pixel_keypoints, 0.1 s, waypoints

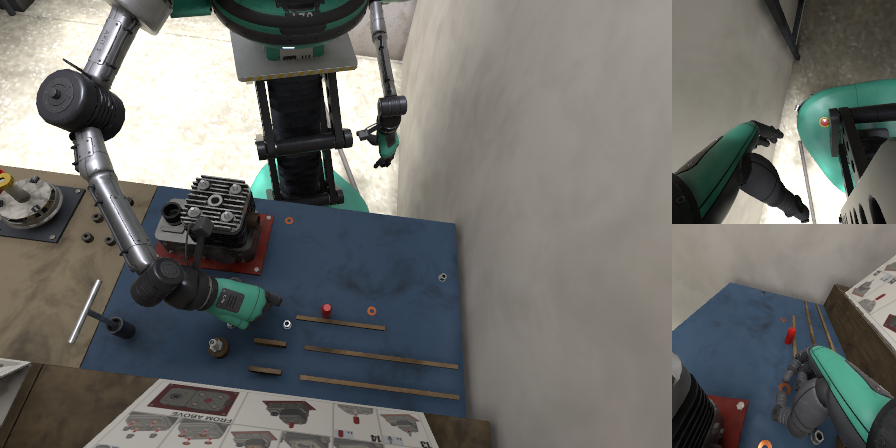R -150 139 725, 8 15 99, 93 35 -13, 6, tips 18 32 107, 18 61 108, 6 44 68, -10 42 59, -21 40 54. L 104 -235 1152, -44 -10 89, -53 -77 -35, 96, tips 15 12 123, 21 -106 124, 4 -106 125, -13 -107 122, -28 -104 102. Base. Camera 1522, 6 -48 -87

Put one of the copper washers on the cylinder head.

R401597449418590457427596458t500502499i500497499m500500500r500500500l500500500 L553383501522365501540411500 B500500500
